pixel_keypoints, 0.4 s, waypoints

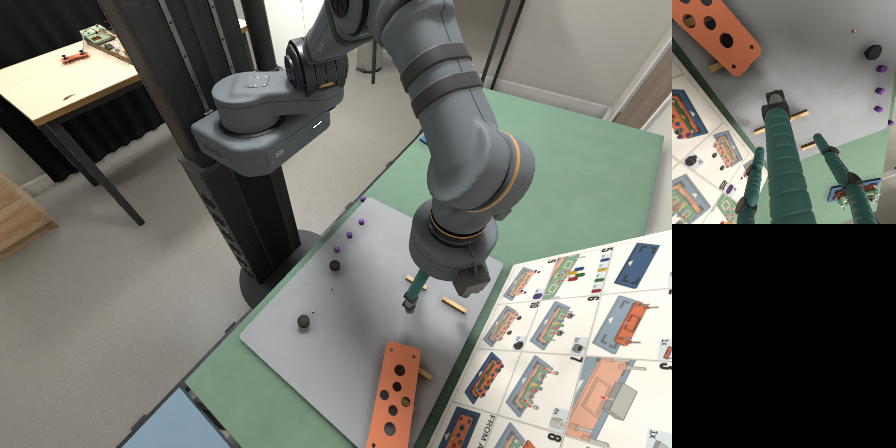R 168 108 534, 12 54 84, -95 -17 25, 100. Base. Camera 572, -5 -62 -78

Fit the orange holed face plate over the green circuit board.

R563696307599735340521700350 B500500500
